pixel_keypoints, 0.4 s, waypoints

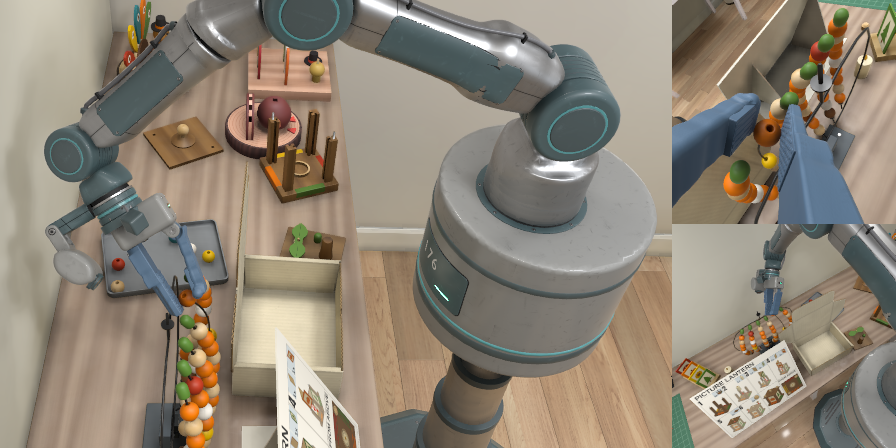R -218 112 1168, 50 85 13, -86 51 -2, 23. Base. Camera 1218, 10 -71 -70

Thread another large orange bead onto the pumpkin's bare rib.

R298508500361602500325634500 B500500500
